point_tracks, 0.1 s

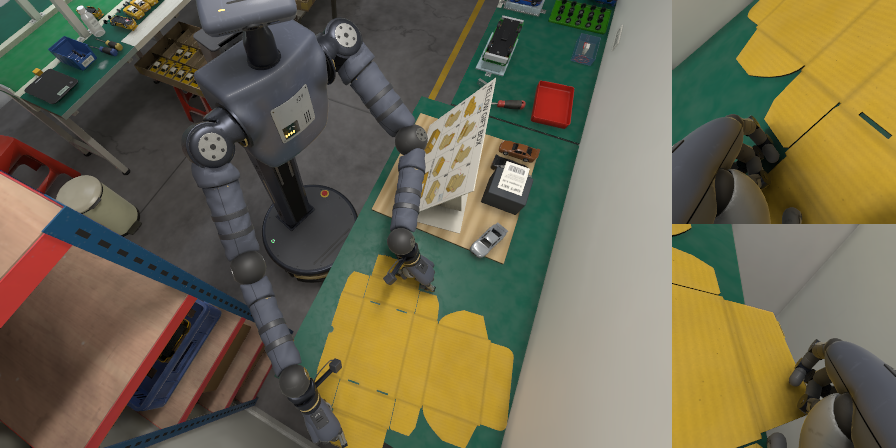R -4 543 869, 15 53 83, 51 68 -53, 30, tips 15 16 107, 16 78 107, 6 43 75, -10 40 66, -22 39 59. L 244 187 1015, -8 41 91, -88 -46 13, 29, tips 16 -16 107, 16 -77 107, 6 -43 74, -10 -40 66, -22 -40 60. Base. Camera 1815, -6 -41 -91
0: (325.9, 420.4, 0.770)
1: (329.1, 412.1, 0.883)
2: (338.4, 430.5, 0.856)
3: (0.015, 0.016, 0.107)
4: (0.016, 0.078, 0.107)
5: (0.006, 0.043, 0.075)
6: (-0.010, 0.040, 0.066)
7: (-0.022, 0.039, 0.059)
10: (424.0, 271.3, 0.906)
11: (404.5, 277.9, 1.018)
12: (418.4, 285.3, 1.012)
13: (0.016, -0.016, 0.107)
14: (0.016, -0.077, 0.107)
15: (0.006, -0.043, 0.074)
16: (-0.010, -0.040, 0.066)
17: (-0.022, -0.040, 0.060)
base: (0.000, 0.000, 0.000)

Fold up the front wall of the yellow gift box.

0: (327.5, 417.7, 0.774)
1: (330.5, 409.7, 0.887)
2: (339.7, 428.0, 0.860)
3: (0.016, 0.016, 0.107)
4: (0.015, 0.078, 0.107)
7: (-0.021, 0.039, 0.060)
10: (421.7, 271.5, 0.907)
11: (402.4, 278.0, 1.019)
12: (416.4, 285.5, 1.013)
14: (0.016, -0.077, 0.108)
15: (0.006, -0.043, 0.075)
16: (-0.010, -0.040, 0.067)
17: (-0.021, -0.040, 0.060)
